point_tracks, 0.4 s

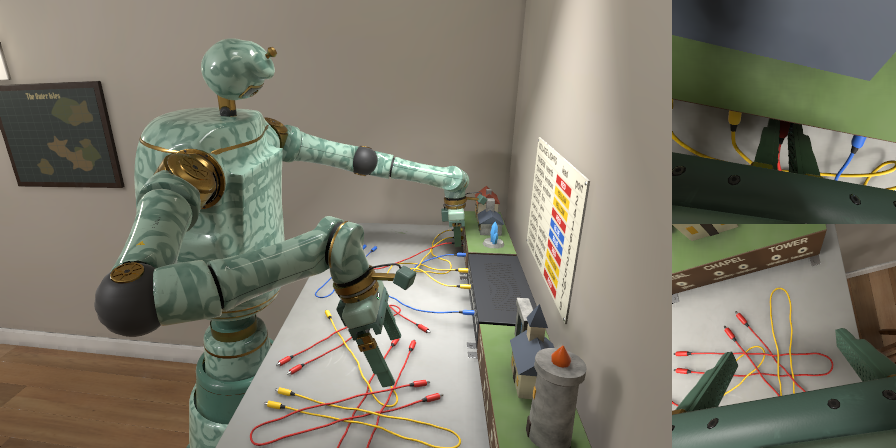R 89 213 736, 42 87 25, -21 36 -91, 110. L 397 57 1460, 15 93 34, -22 36 -91, 11. Base. Camera 641, -5 -93 -36
0: (359.7, 291.8, 0.706)
1: (392.8, 329.9, 0.795)
2: (384.6, 379.6, 0.677)
10: (454.7, 205.8, 1.419)
11: (456.9, 242.4, 1.446)
12: (456.6, 238.6, 1.474)
base: (0.000, 0.000, 0.000)

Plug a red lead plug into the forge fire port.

0: (360.7, 292.1, 0.706)
1: (393.6, 330.3, 0.795)
2: (385.5, 380.0, 0.677)
10: (457.4, 205.9, 1.417)
11: (460.2, 241.8, 1.448)
12: (459.9, 239.4, 1.466)
